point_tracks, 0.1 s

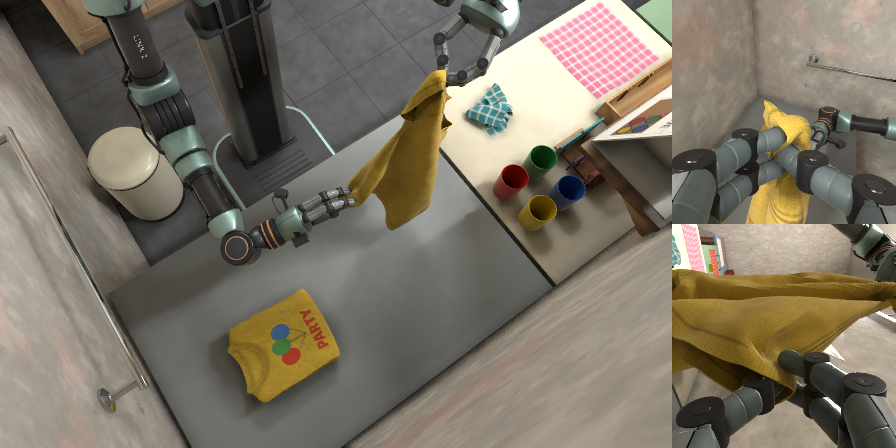R 21 -50 998, 90 -42 -4, -16 -26 -95, 0, tips 0 -4 145, 12 4 147, -12 3 147. L 174 -236 790, -57 81 14, -78 -59 20, 0, tips 0 4 142, 12 -6 145, -12 -6 145. Base. Camera 1197, 1 -33 -94
0: (291.4, 223.7, 1.003)
1: (346.3, 199.6, 1.007)
2: (344.9, 196.6, 0.988)
3: (0.000, -0.004, 0.145)
4: (0.012, 0.004, 0.147)
5: (-0.012, 0.003, 0.147)
10: (492.1, 7.7, 0.773)
11: (440.2, 70.4, 0.792)
12: (450.6, 77.1, 0.788)
13: (0.000, 0.004, 0.142)
14: (0.012, -0.006, 0.145)
15: (-0.012, -0.006, 0.145)
base: (0.000, 0.000, 0.000)

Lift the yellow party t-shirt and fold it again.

0: (281.3, 221.3, 0.982)
1: (337.1, 196.4, 0.991)
2: (335.7, 193.1, 0.971)
3: (0.000, 0.021, 0.130)
4: (0.012, -0.017, 0.135)
5: (-0.012, -0.018, 0.136)
10: (494.5, 2.3, 0.779)
11: (441.0, 63.3, 0.799)
12: (451.1, 70.2, 0.795)
13: (0.000, -0.011, 0.133)
14: (0.012, 0.008, 0.137)
15: (-0.012, 0.008, 0.137)
